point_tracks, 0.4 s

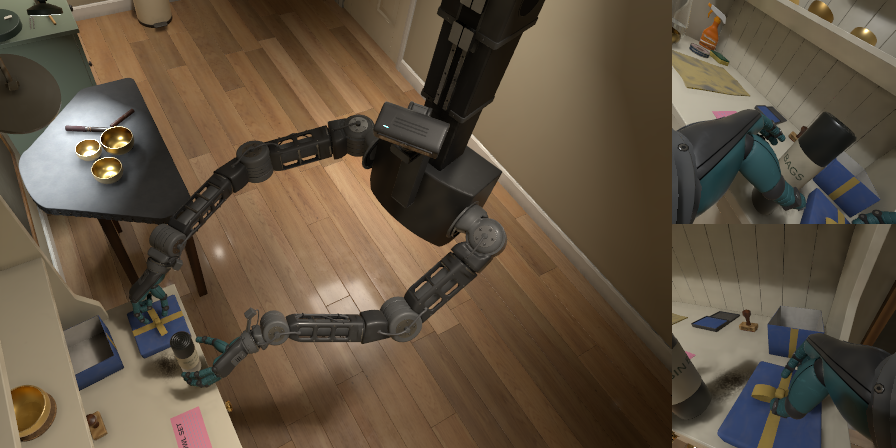R -501 255 1369, 16 87 47, -87 35 -34, 21, tips 15 22 124, 15 71 125, 6 44 74, -10 40 66. L -369 347 1287, -95 1 30, 18 -79 58, 84, tips 15 2 125, 21 -95 126, 4 -98 125, -12 -98 122. Base. Camera 1379, 9 -57 -82
0: (138.4, 279.9, 1.312)
1: (160.9, 312.2, 1.376)
2: (146.1, 318.3, 1.362)
3: (0.015, 0.022, 0.124)
4: (0.015, 0.071, 0.125)
5: (0.006, 0.044, 0.074)
6: (-0.010, 0.040, 0.066)
10: (234.1, 360.2, 1.251)
11: (199.7, 338.1, 1.317)
12: (185.9, 376.2, 1.257)
13: (0.015, 0.002, 0.125)
14: (0.021, -0.095, 0.126)
15: (0.004, -0.098, 0.125)
16: (-0.012, -0.098, 0.122)
base: (0.000, 0.000, 0.000)

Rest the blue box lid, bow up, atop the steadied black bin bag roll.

0: (140.6, 283.9, 1.330)
1: (161.3, 316.2, 1.392)
2: (149.5, 321.2, 1.380)
3: (0.015, 0.027, 0.124)
4: (0.015, 0.065, 0.125)
5: (0.006, 0.044, 0.075)
6: (-0.010, 0.040, 0.065)
10: (225.8, 359.6, 1.258)
11: (190.0, 343.0, 1.316)
12: (180.1, 369.9, 1.273)
13: (0.015, -0.013, 0.125)
14: (0.021, -0.080, 0.126)
15: (0.004, -0.079, 0.125)
16: (-0.012, -0.077, 0.122)
